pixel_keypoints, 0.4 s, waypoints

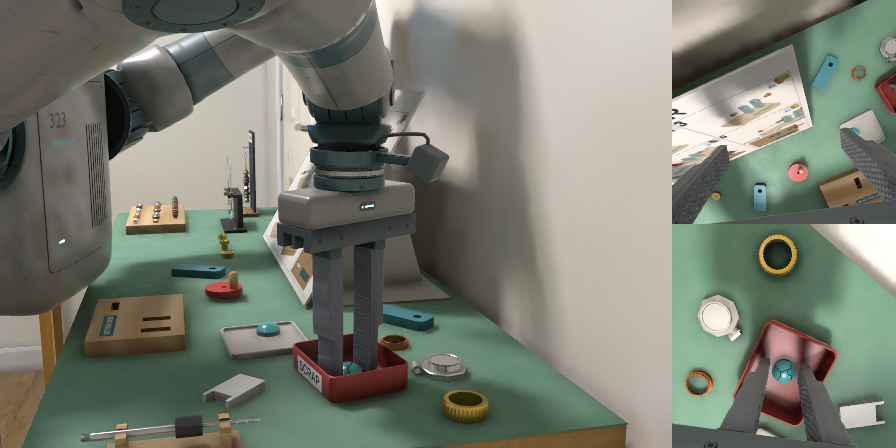R 12 130 680, 0 98 19, -75 13 -65, 33. L 9 -136 903, 0 98 19, -5 19 -98, 128. Camera 275, 0 -98 -19

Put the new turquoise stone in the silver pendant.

R512509498533683502487706495 L506189500
